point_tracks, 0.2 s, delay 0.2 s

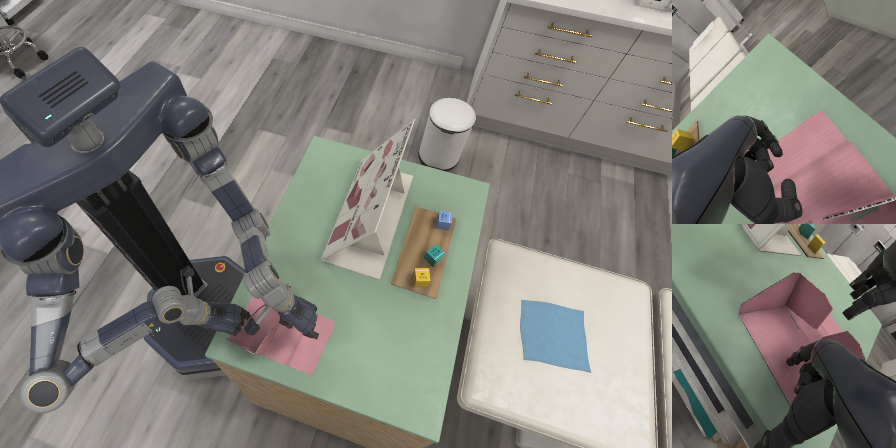R -297 279 1220, -5 52 85, 99 -6 10, 70, tips 15 -12 123, 15 103 124, 6 43 74, -10 40 66, -22 39 59. L -104 287 1163, -14 47 87, -90 -42 8, 17, tips 17 -24 107, 17 -69 108, 6 -44 74, -10 -40 66, -21 -39 60. Base. Camera 1209, 2 -52 -86
0: (223.3, 306.4, 1.118)
1: (214.1, 322.8, 1.216)
2: (246.5, 320.0, 1.225)
3: (0.015, -0.012, 0.123)
4: (0.015, 0.103, 0.124)
5: (0.006, 0.043, 0.074)
6: (-0.010, 0.040, 0.066)
7: (-0.022, 0.039, 0.059)
10: (299.6, 316.6, 1.058)
11: (290.3, 326.0, 1.165)
12: (302.8, 332.1, 1.162)
13: (0.017, -0.024, 0.107)
14: (0.017, -0.069, 0.108)
15: (0.006, -0.044, 0.074)
16: (-0.010, -0.040, 0.066)
17: (-0.021, -0.039, 0.060)
base: (0.000, 0.000, 0.000)

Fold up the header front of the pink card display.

0: (224.0, 307.1, 1.123)
1: (216.0, 323.1, 1.220)
2: (243.0, 321.0, 1.230)
3: (0.016, -0.012, 0.123)
4: (0.016, 0.091, 0.127)
7: (-0.021, 0.039, 0.059)
10: (313.3, 323.7, 1.054)
11: (301.8, 331.8, 1.160)
12: (314.4, 338.1, 1.158)
